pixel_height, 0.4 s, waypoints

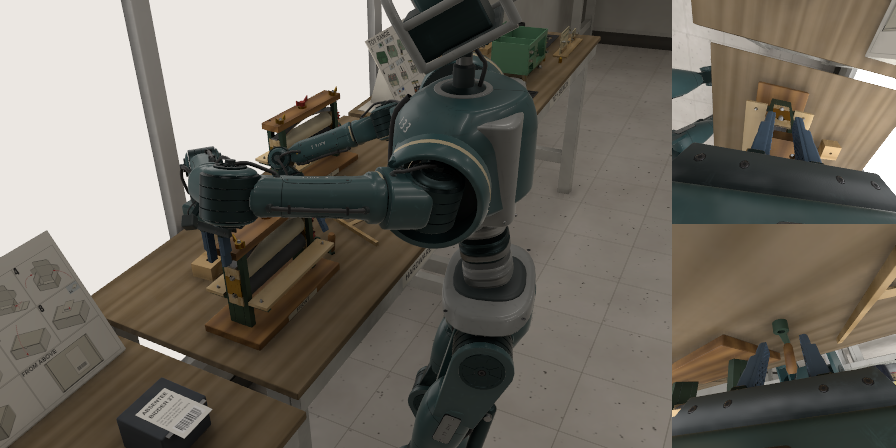R -103 946 1554, 39 77 -51, 79 0 61, 43. L -277 770 1178, 0 100 0, -86 0 50, 25. Base. Camera 986, -3 51 86, 100 5 0

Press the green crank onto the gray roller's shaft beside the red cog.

R315236022 L218257216 B500500500
